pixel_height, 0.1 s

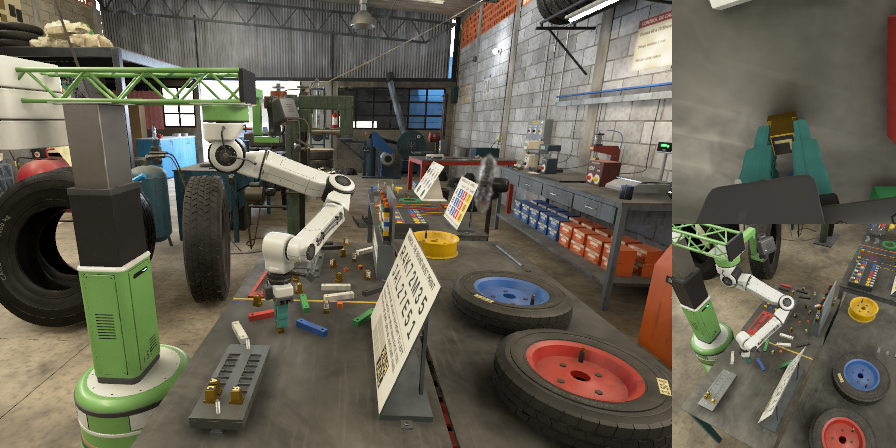R -152 555 1032, 0 100 0, -39 0 92, 17. Base. Camera 588, 0 25 97, 100 -1 0

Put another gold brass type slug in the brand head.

R280316045500500500483
